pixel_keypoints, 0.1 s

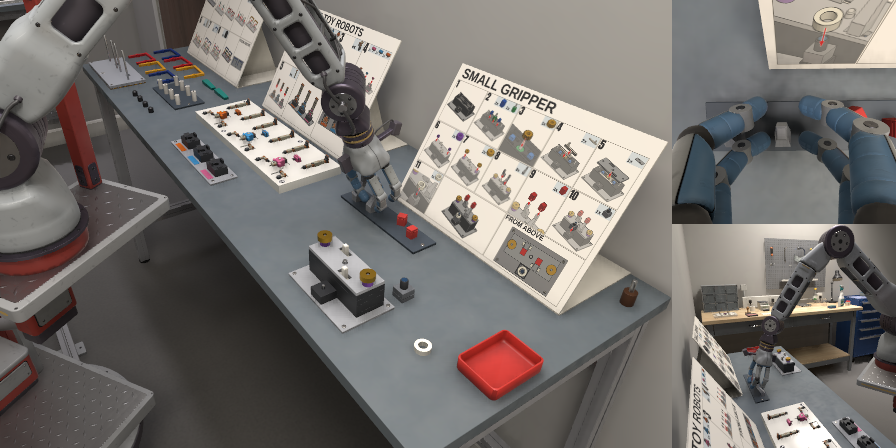R 85 -57 1113, 29 67 69, 56 47 -69, 27, tips 19 -22 147, 18 21 146, -18 21 147, -18 -21 147. Camera 619, 0 -83 -56

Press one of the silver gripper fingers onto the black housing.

R526392502533450504549467500t500500500i500500500m500500500r500500500
